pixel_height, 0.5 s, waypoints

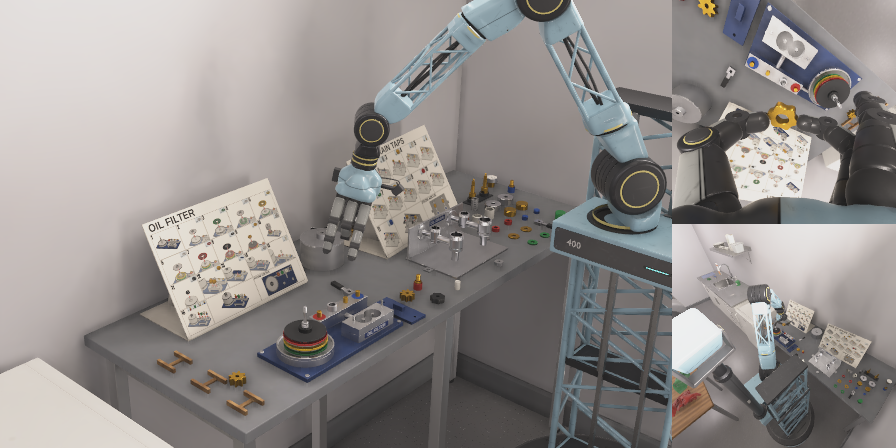R 40 946 2046, -17 98 4, -23 0 -97, 33, tips 0 -30 159, 30 99 175, 0 26 160, -30 94 176. Base. Camera 1209, 0 41 91, 100 -1 0

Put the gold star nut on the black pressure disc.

R349231264500500500486t500506497i500500500m500492497r500500500 B524500500
